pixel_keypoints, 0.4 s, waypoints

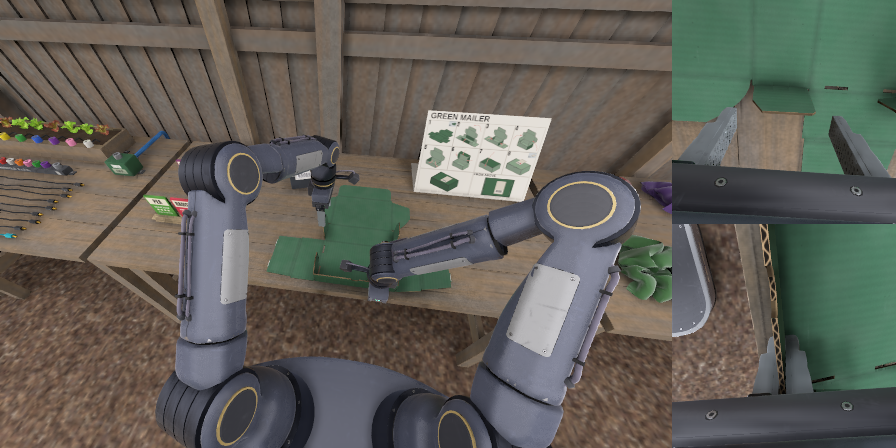R 114 185 731, 4 46 89, 14 -88 45, 2. L -36 -38 806, -1 66 75, -17 74 -65, 82. Base. Head 8 50. Camera 700, 0 -64 -77

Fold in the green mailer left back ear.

R543578508538598509538591504 L487446516485505515491472514 B500500500 E500500
